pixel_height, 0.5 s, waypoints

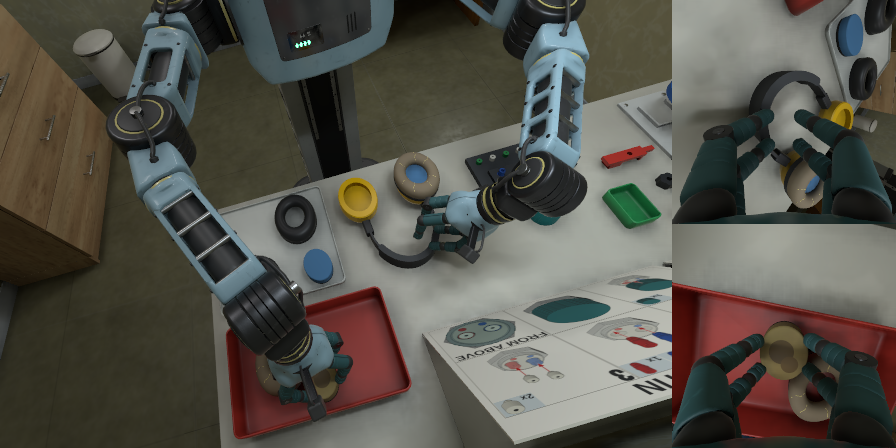R -103 571 58, 10 98 -19, -90 0 -44, 39, tips 18 -28 130, 19 28 131, -19 28 131, -19 -29 131. L 99 568 297, -55 82 17, -75 -57 35, 20, tips 19 18 131, 19 -18 131, -19 -18 131, -19 18 131. Base. Camera 626, -11 86 49, 99 13 0

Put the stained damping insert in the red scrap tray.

R320377040499500500509t500495500i500505500m500505500r500495500 L429232053499500501501t500500500i500500500m500476504r500500500 B500500500
